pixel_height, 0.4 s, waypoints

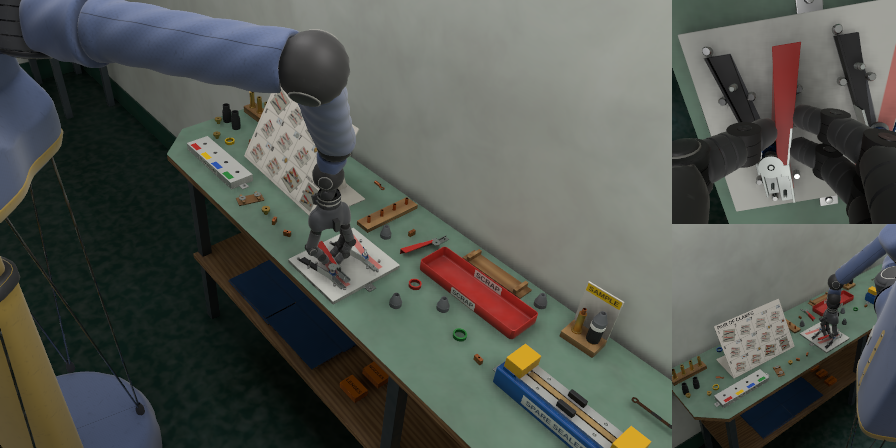R 13 1113 1250, 4 100 2, 90 -4 43, 10, tips 0 -17 176, 15 16 178, -15 15 178. Base. Camera 1163, 2 63 78, 100 -2 0

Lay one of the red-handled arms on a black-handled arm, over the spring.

R329257040500500500490t500506498i500494498m500494498 B500500500
